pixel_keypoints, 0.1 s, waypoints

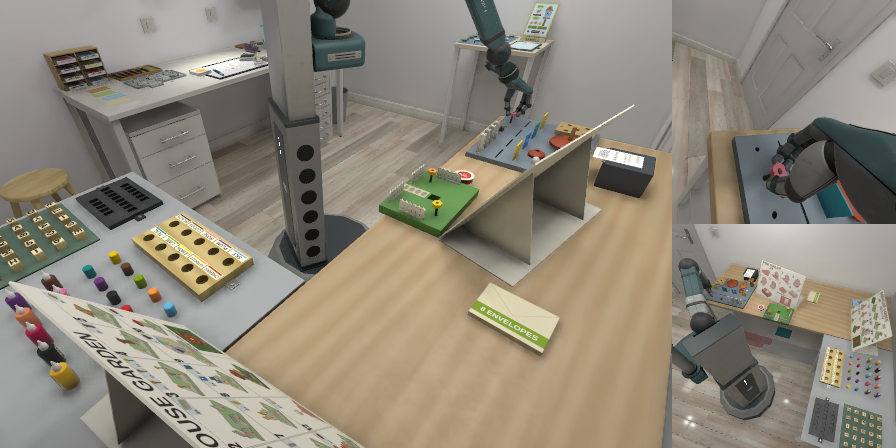R 658 -414 1314, 2 79 62, 100 -1 -3, 16, tips 15 29 124, 24 59 125, 6 61 125. Base. Camera 1357, -2 -79 -62

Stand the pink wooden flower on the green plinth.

R685282500673332500678332500t500508498i499495499m500496498 B500500500
